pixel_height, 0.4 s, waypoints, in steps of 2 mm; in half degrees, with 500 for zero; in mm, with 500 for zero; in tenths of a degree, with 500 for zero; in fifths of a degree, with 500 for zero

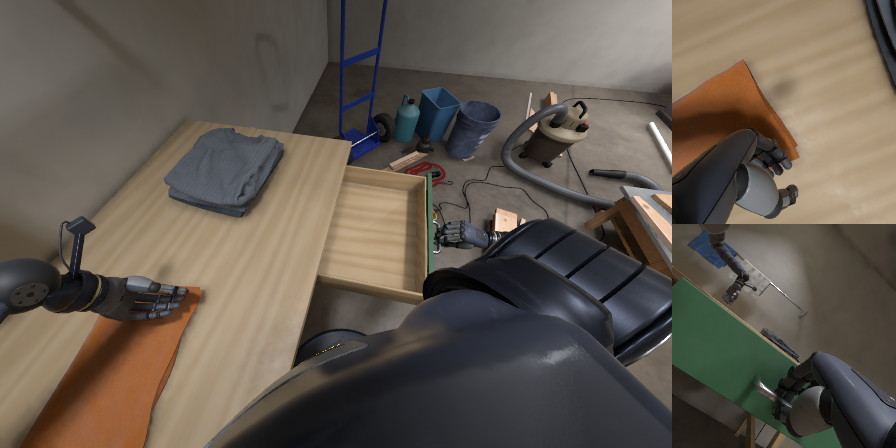R 347 666 354, -75 64 16, -63 -77 13, 5, tips 15 37 124, 22 56 125, 5 57 125, -12 58 122, -28 53 109. L -347 499 141, 76 64 12, 65 -76 -9, 20, tips 15 -30 124, 21 -64 125, 4 -65 125, -12 -65 122, -27 -67 109. Base. Head -28 57. Camera 1378, 0 84 54, 100 0 0

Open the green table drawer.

R442242356500500500495t503529486i498483493m500490495r501495498l500500500 L178291440500500500501t500500500i500500501m500499500r500500500l500500500 B500500500
